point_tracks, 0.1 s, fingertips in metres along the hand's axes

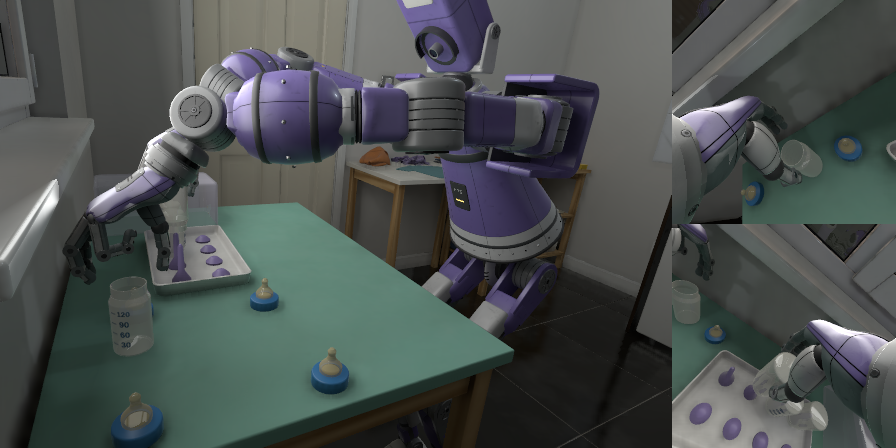R -316 -65 768, -7 95 30, -88 8 -48, 44, tips 15 15 124, 24 74 125, 6 75 125, -11 43 56. L -281 56 533, -7 95 31, 88 -8 47, 71, tips 15 -4 124, 24 -90 125, 6 -90 126, -10 -40 66. Base. Camera 1142, 7 -95 -30
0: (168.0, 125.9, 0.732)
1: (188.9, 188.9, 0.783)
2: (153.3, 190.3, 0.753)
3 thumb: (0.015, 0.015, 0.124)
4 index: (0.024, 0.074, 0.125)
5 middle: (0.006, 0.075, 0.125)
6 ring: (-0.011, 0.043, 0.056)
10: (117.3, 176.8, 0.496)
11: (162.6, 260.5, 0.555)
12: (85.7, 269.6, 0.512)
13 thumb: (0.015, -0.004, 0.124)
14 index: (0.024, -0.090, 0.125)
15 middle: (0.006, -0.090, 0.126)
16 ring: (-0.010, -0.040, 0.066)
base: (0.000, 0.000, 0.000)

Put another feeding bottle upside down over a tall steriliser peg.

0: (168.2, 130.3, 0.734)
1: (185.0, 193.0, 0.782)
2: (157.9, 194.2, 0.759)
3 thumb: (0.016, 0.030, 0.122)
4 index: (0.023, 0.068, 0.124)
5 middle: (0.006, 0.067, 0.123)
10: (117.6, 180.8, 0.498)
11: (163.0, 263.8, 0.556)
12: (86.0, 273.2, 0.513)
13 thumb: (0.015, -0.003, 0.124)
16 ring: (-0.010, -0.040, 0.065)
